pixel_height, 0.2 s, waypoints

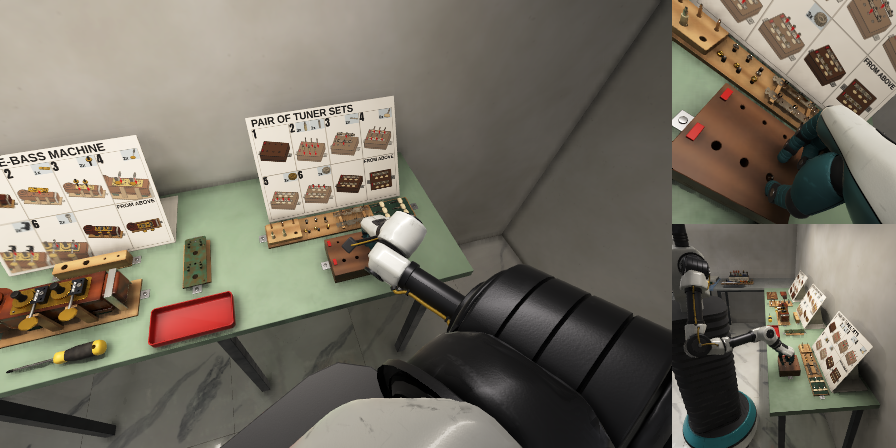R 86 684 461, 0 100 0, -26 0 96, 12, tips 15 28 125, 15 66 126, 7 44 72, -10 41 64, -21 39 58. Base. Head -38 52. Camera 747, 0 78 62, 100 0 0

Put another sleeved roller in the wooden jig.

R358242076500500500491t501508498i501494498m500499500r500499500l500500499 B500500500
